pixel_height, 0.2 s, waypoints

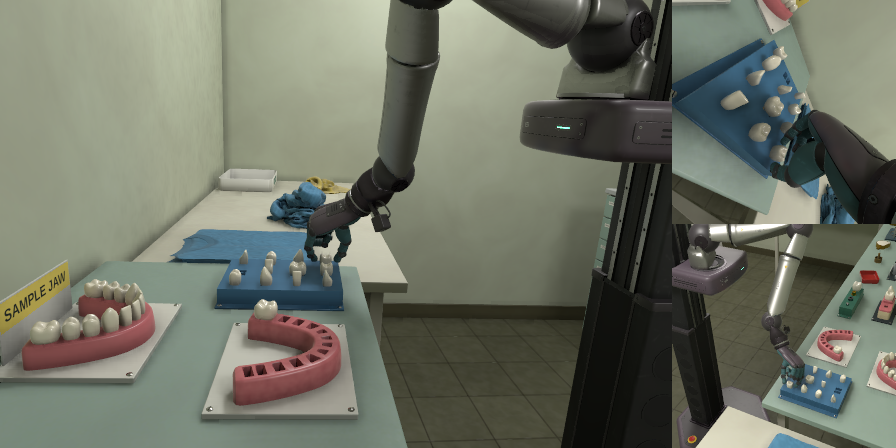R -9 301 915, -2 89 45, -100 0 -5, 18, tips 16 23 124, 15 70 125, 7 43 74, -10 40 66, -21 39 59. Base. Camera 352, 1 24 97, 100 -4 0

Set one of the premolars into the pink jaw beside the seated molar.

R324256050500500500495t500504500i500495500m500500500r500500499l501500499 B500500500
